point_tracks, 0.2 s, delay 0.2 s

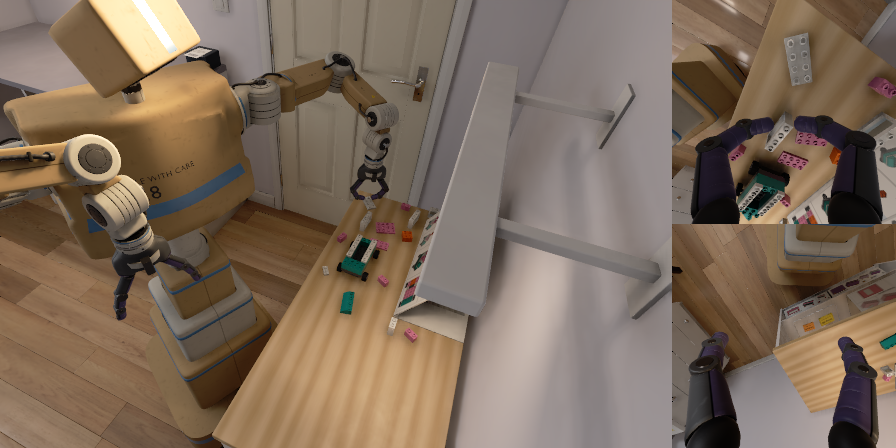R -345 136 723, -5 72 70, 77 -42 48, 126, tips 0 -74 146, 0 74 147. L 108 -83 1257, -6 72 69, 99 -6 14, 21, tips 0 19 130, 0 -18 131. Base. Camera 1660, 5 -72 -70
0: (139.9, 252.0, 0.640)
1: (120.2, 312.2, 0.688)
2: (194.8, 274.5, 0.758)
3: (0.000, -0.074, 0.146)
4: (0.000, 0.074, 0.147)
10: (371.1, 169.8, 1.174)
11: (372.5, 198.3, 1.260)
12: (360.9, 198.9, 1.254)
13: (0.000, 0.019, 0.130)
14: (0.000, -0.018, 0.131)
base: (0.000, 0.000, 0.000)

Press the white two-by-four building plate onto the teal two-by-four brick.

0: (139.9, 252.1, 0.640)
1: (120.3, 312.2, 0.688)
2: (195.0, 274.5, 0.758)
10: (373.3, 163.4, 1.225)
11: (374.6, 190.5, 1.313)
12: (363.9, 192.3, 1.304)
14: (0.000, -0.019, 0.131)
